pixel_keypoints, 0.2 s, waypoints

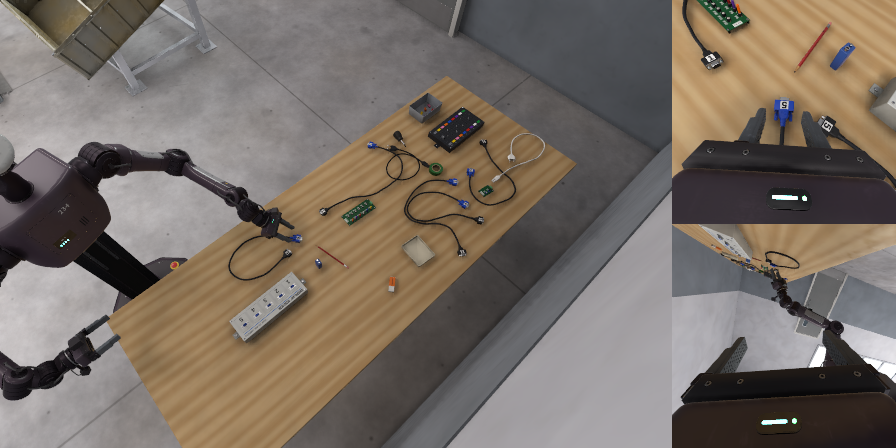R -753 348 1313, 70 -59 39, -67 -37 65, 110. L -194 40 1643, 70 43 57, -15 87 -47, 51. Base. Camera 1505, -2 -48 -88

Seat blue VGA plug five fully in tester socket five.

R241693500 L429496509450522512453507505
